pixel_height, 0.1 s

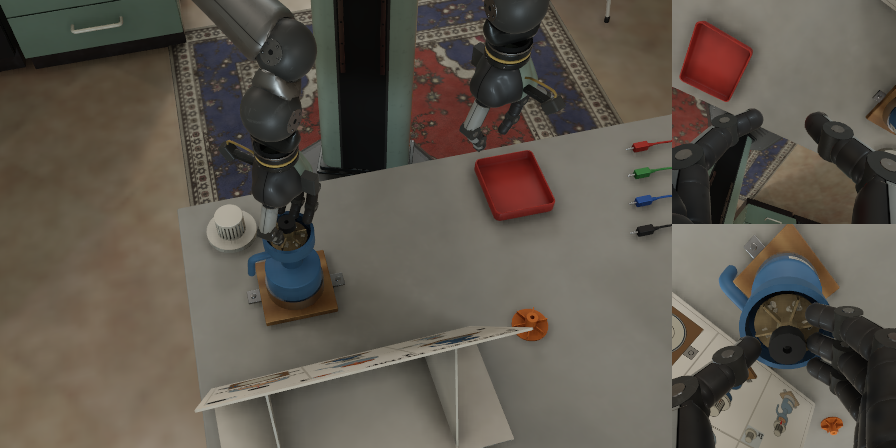R -107 943 695, -1 100 -1, 43 1 90, 33, tips 0 -26 145, 23 24 147, 0 25 147, -23 24 146. L 198 857 786, 0 100 0, -79 0 -62, 30, tips 0 25 145, 23 -102 129, 0 -23 147, -23 -102 129. Base. Camera 1135, -3 81 59, 100 3 0

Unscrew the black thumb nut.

R285222191500554499499t500500500i500500499m500500500r500500500 L492132277500500500501t500500500i500500500m500500500r500500500 B500500500
